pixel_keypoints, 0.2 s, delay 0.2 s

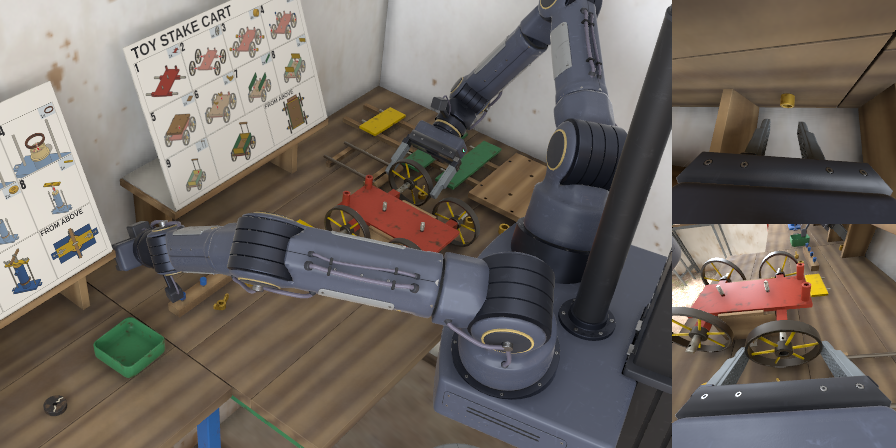R 159 -90 1858, -56 81 -17, -77 -44 46, 103. L -385 42 1665, -51 0 86, -81 34 -48, 39. Base. Camera 1967, 6 -77 -64

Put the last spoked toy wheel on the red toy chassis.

R598374490590460490545427488 L315534500 B500500500
